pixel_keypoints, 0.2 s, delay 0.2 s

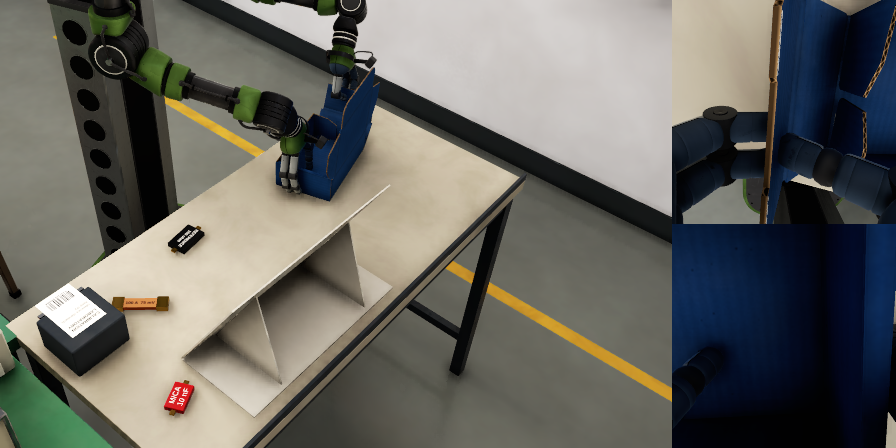R -83 -115 1836, 12 76 64, -37 63 -68, 75, tips 0 -47 145, 12 46 147, -12 45 146. L 21 -314 1957, 4 82 58, -38 54 -75, 0, tips 0 4 126, 12 -11 129, -12 -11 128. Base. Camera 2012, 5 -72 -69

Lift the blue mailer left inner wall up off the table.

R455371506469418504455450507t500500501i500500500m500494501 L506250500506319499510313502t500503500i500497500m500497500 B500500500
